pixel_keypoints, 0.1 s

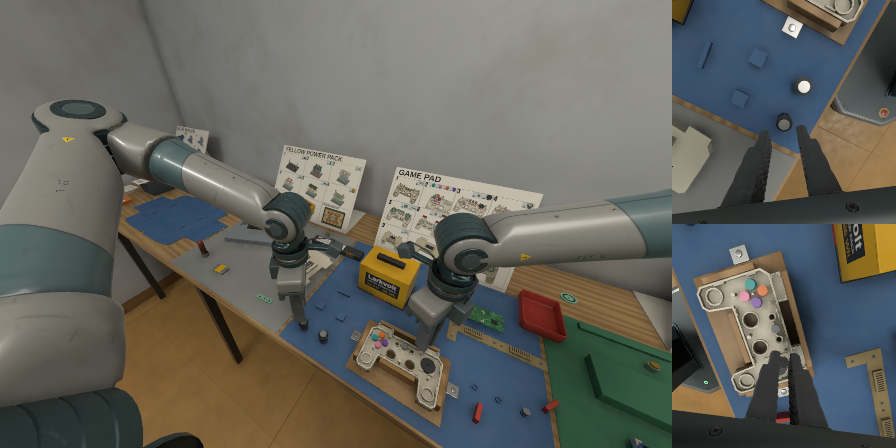R 186 242 466, 1 83 56, 83 -32 46, 11. L -85 202 532, 0 83 56, 7 56 -82, 31. Base. Camera 545, 0 -83 -56

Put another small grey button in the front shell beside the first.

R575611562561667558568658551 L458572501463640500464611500
